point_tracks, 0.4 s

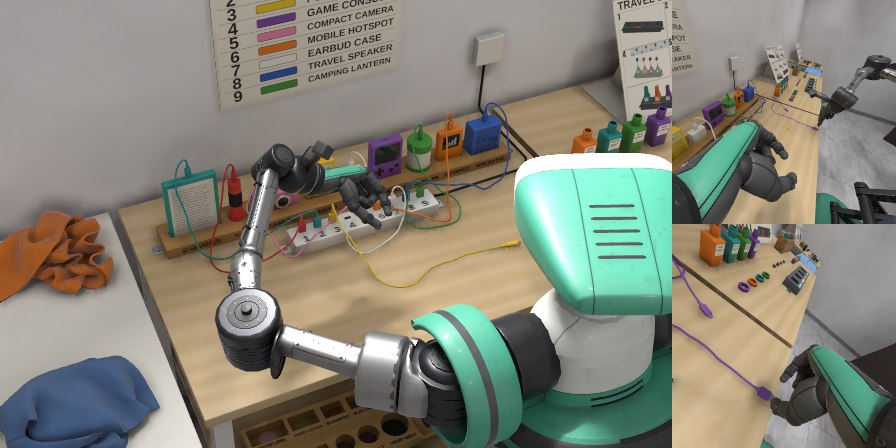R 477 69 1810, 0 74 67, 92 -26 30, 14, tips 15 26 124, 15 67 125, 7 44 74, -10 40 66, -21 39 60. L 79 -14 1647, 63 76 18, -52 57 -63, 11, tips 15 -28 124, 15 -66 125, 6 -43 75, -10 -40 66, -21 -39 60. Base. Camera 1324, 1 -74 -67
0: (591.8, 212.5, 1.729)
1: (572.7, 261.0, 1.805)
2: (587.3, 256.2, 1.815)
3: (0.015, 0.026, 0.124)
4: (0.015, 0.067, 0.125)
5: (0.007, 0.044, 0.074)
6: (-0.010, 0.040, 0.066)
7: (-0.021, 0.039, 0.060)
10: (337.3, 162.6, 1.626)
11: (375.3, 220.0, 1.637)
12: (384.0, 209.9, 1.657)
13: (0.015, -0.028, 0.124)
14: (0.015, -0.066, 0.125)
15: (0.006, -0.043, 0.075)
16: (-0.010, -0.040, 0.066)
17: (-0.021, -0.039, 0.060)
base: (0.000, 0.000, 0.000)

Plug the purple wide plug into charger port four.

0: (588.0, 225.7, 1.753)
1: (569.4, 273.0, 1.829)
2: (583.7, 268.3, 1.839)
5: (0.006, 0.043, 0.074)
6: (-0.010, 0.040, 0.065)
10: (337.3, 162.6, 1.626)
11: (375.3, 220.0, 1.638)
12: (383.9, 209.9, 1.658)
13: (0.015, -0.027, 0.124)
14: (0.015, -0.065, 0.125)
